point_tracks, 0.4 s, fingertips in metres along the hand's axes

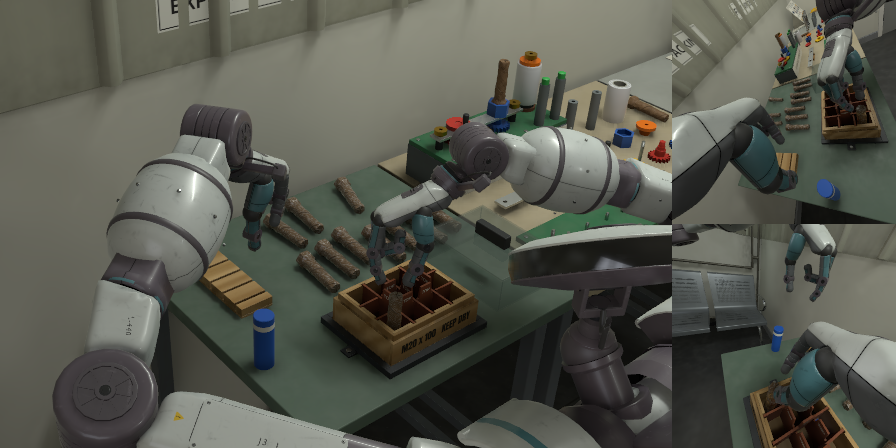R 99 86 1643, -11 97 21, -99 -11 0, 14, tips 20 34 153, 23 81 155, 9 56 79. L -116 6 1578, -4 84 55, -37 50 -79, 34, tips 21 -20 153, 21 -95 155, 9 -54 93. Base. Camera 1126, 3 -84 -55
0: (402.0, 204.6, 1.618)
1: (403.6, 274.7, 1.643)
2: (383.5, 272.5, 1.643)
3 thumb: (0.020, 0.034, 0.153)
4 index: (0.023, 0.081, 0.155)
5 middle: (0.009, 0.056, 0.079)
10: (264.1, 162.6, 1.512)
11: (257.0, 235.0, 1.557)
12: (271.1, 218.5, 1.599)
13 thumb: (0.021, -0.020, 0.153)
14 index: (0.021, -0.095, 0.155)
15 middle: (0.009, -0.054, 0.093)
base: (0.000, 0.000, 0.000)

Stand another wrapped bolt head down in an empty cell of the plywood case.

0: (380.4, 188.0, 1.638)
1: (385.0, 252.5, 1.688)
2: (360.5, 252.3, 1.680)
3 thumb: (0.021, 0.027, 0.153)
4 index: (0.022, 0.088, 0.154)
5 middle: (0.009, 0.054, 0.091)
10: (263.8, 162.6, 1.513)
11: (256.8, 235.0, 1.557)
12: (270.9, 218.5, 1.600)
